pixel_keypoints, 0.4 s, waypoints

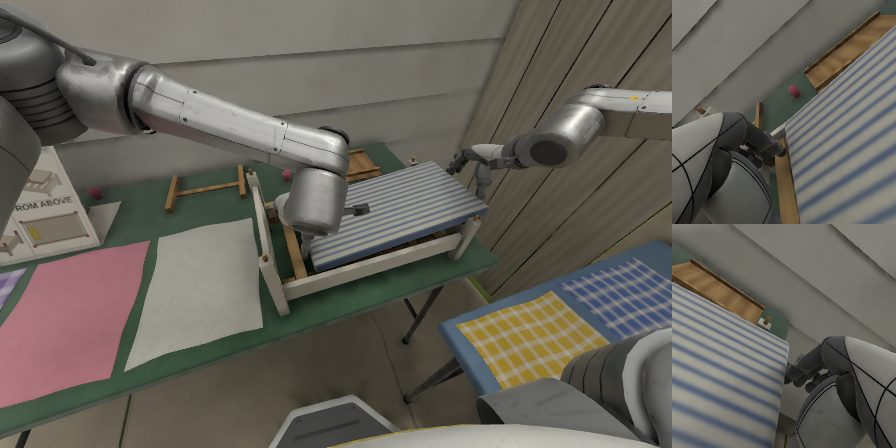R 324 -98 614, -3 61 79, -21 -78 59, 100, tips 9 -7 133, 24 105 137, 7 113 135, -11 113 132. L -84 21 543, -12 63 77, 43 73 -53, 101, tips 9 6 133, 25 -110 136, 6 -113 135, -11 -113 131. Base. Head -12 46. Camera 508, 0 -69 -72

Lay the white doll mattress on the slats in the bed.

R647384500633465509612424494t500501501i502493501m500500500r500500500 L465454501473540505455485496t500500501i500497499 B500500500 E500500
